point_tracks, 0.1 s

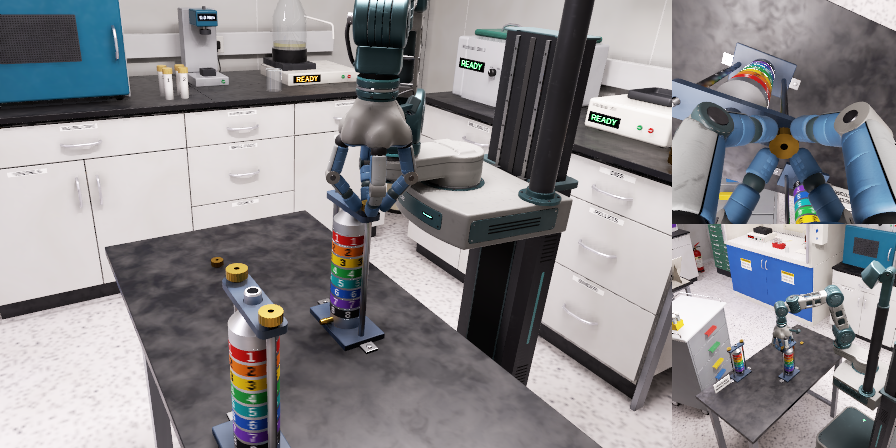R 51 -34 838, -4 91 41, 8 41 -91, 22, tips 0 -21 155, 21 0 155, 0 21 155, -21 0 155. Base. Camera 573, 4 -91 -42
0: (374.0, 123.5, 0.789)
1: (366.9, 195.9, 0.858)
2: (370.8, 206.4, 0.819)
3: (0.000, -0.021, 0.155)
4: (0.021, 0.000, 0.155)
5: (0.000, 0.021, 0.155)
6: (-0.021, 0.000, 0.155)
base: (0.000, 0.000, 0.000)

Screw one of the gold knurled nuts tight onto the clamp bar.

0: (373.6, 123.6, 0.789)
1: (363.4, 198.1, 0.849)
2: (373.8, 204.2, 0.828)
3: (0.000, -0.018, 0.155)
4: (0.018, 0.000, 0.154)
5: (0.000, 0.019, 0.154)
6: (-0.018, 0.000, 0.154)
